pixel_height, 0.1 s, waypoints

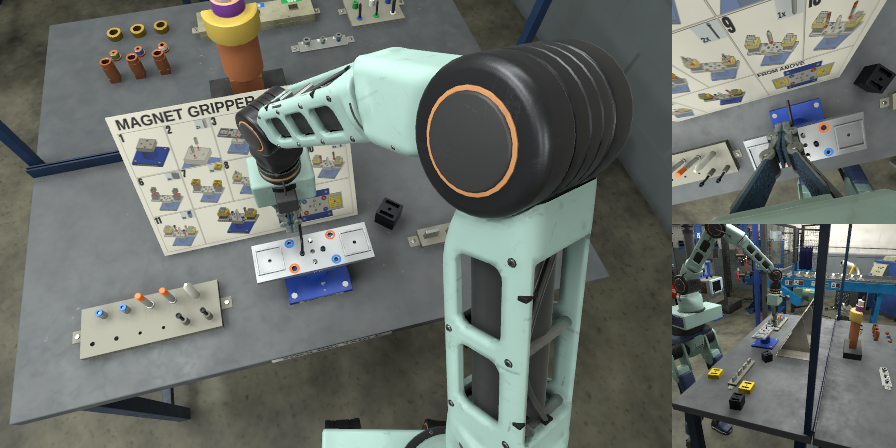R -85 698 360, 0 100 0, 97 0 23, 0. Base. Camera 824, 0 89 46, 100 0 0

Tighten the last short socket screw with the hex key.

R291221126501500499500 B500501500
